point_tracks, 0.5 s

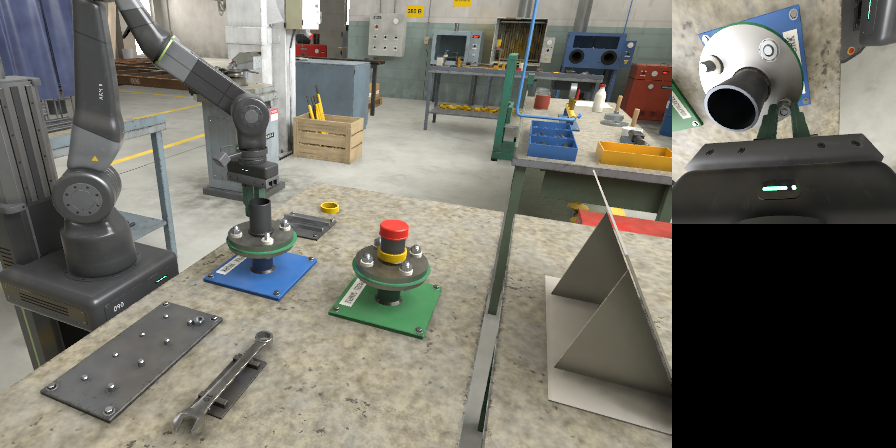R -187 -27 1038, -3 92 40, -86 -22 45, 18. Base. Camera 523, 3 -92 -40
0: (251.2, 160.4, 0.990)
1: (260.3, 212.9, 1.029)
2: (247.3, 209.4, 1.046)
base: (0.000, 0.000, 0.000)

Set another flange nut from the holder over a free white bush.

0: (251.0, 160.9, 0.991)
1: (259.3, 215.2, 1.020)
2: (248.1, 208.0, 1.058)
